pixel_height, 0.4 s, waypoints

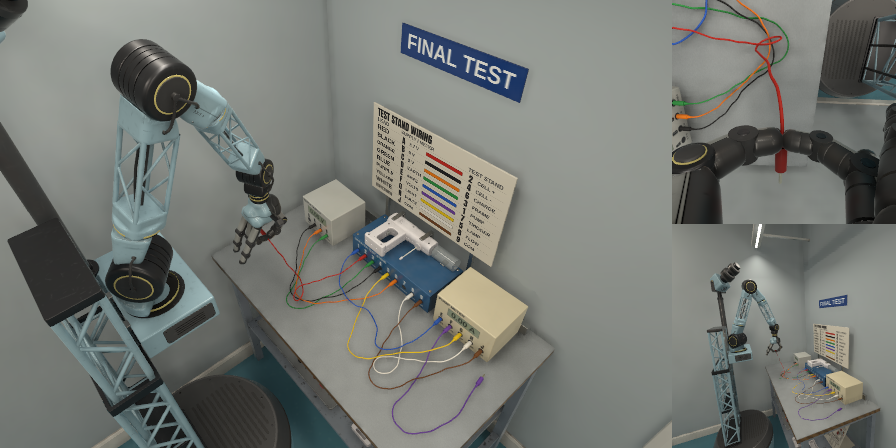R -264 1051 1035, -3 100 3, -77 0 -63, 0, tips 0 -13 158, 30 108 170, 0 8 161, -30 96 176. Camera 1326, -3 69 72, 100 4 0

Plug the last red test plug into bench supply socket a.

R266238273t500507495i500501499m500488493r500500500
